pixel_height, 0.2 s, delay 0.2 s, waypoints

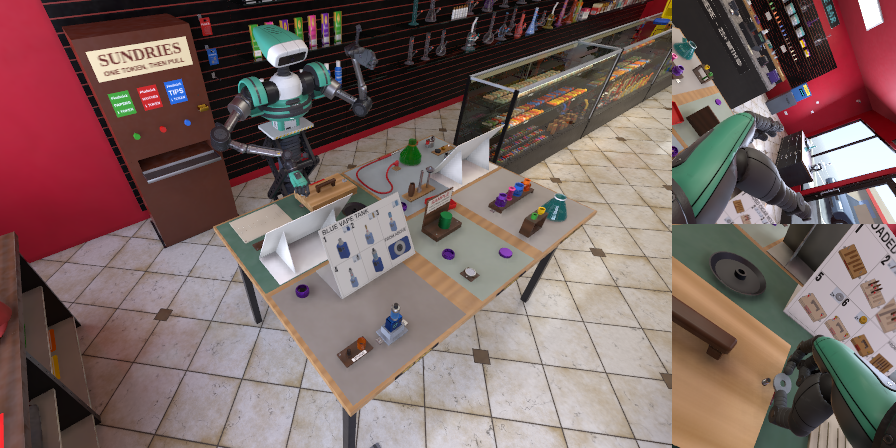R -193 1075 1507, 0 100 0, 60 0 -80, 12, tips 17 27 107, 18 65 108, 6 45 65, -10 42 58, -22 41 53. L 112 449 1716, -32 -14 -94, -92 -18 34, 96, tips 15 12 123, 21 -106 124, 4 -106 125, -13 -107 122, -28 -104 102. Base. Camera 1136, -1 65 76, 100 2 0

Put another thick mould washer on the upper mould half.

R304195051500500500488t500503499i501494497m500500500r500500500l501499501 L361055687 B500500500
